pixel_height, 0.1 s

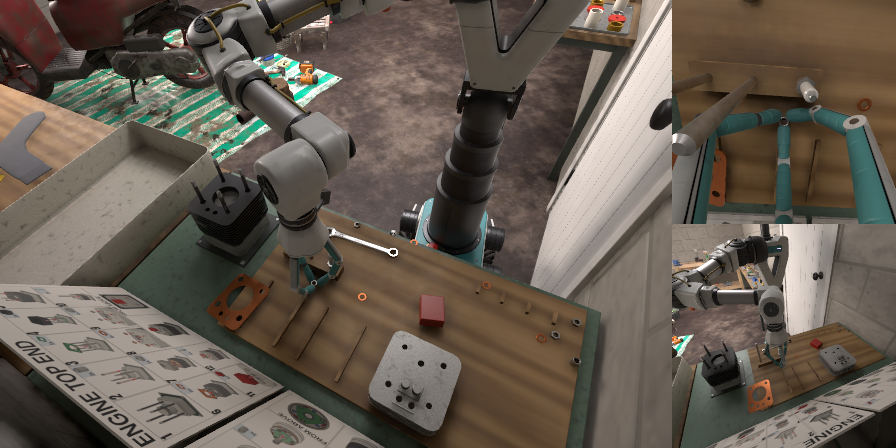R -88 637 365, 0 100 0, 57 0 -82, 8, tips 0 -10 199, 8 5 199, -10 5 199. Base. Camera 662, -6 78 62, 100 7 0

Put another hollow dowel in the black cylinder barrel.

R313281027500500500492t500506498i492495497m508496497 B500500500
